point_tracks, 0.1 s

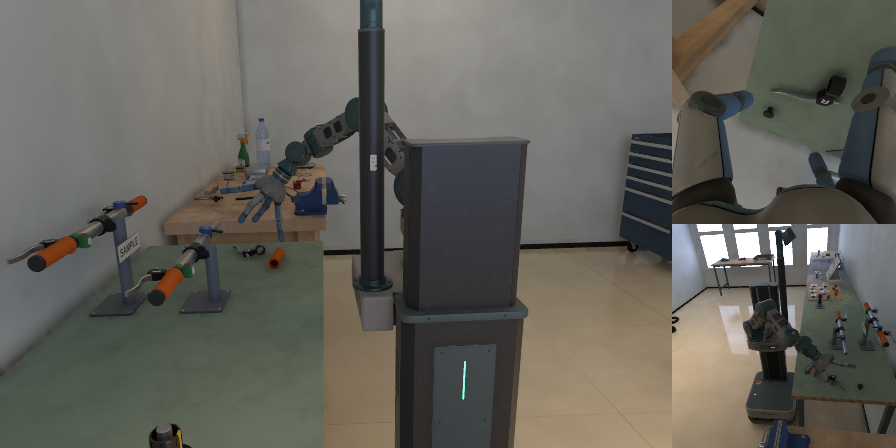R -280 -19 1611, -61 78 10, -15 1 -99, 112, tips 0 -65 158, 124 0 138, 0 67 158, -124 0 138. Base. Camera 496, -2 -97 -26
0: (270.7, 187.8, 1.599)
1: (254.8, 217.2, 1.677)
2: (241.7, 217.2, 1.546)
3: (0.000, -0.065, 0.158)
4: (0.124, 0.000, 0.138)
5: (0.000, 0.067, 0.158)
6: (-0.124, 0.000, 0.138)
base: (0.000, 0.000, 0.000)

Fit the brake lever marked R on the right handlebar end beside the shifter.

0: (265.5, 187.5, 1.573)
1: (251.3, 216.4, 1.651)
2: (243.1, 222.6, 1.541)
3: (0.000, -0.053, 0.158)
5: (0.000, 0.056, 0.158)
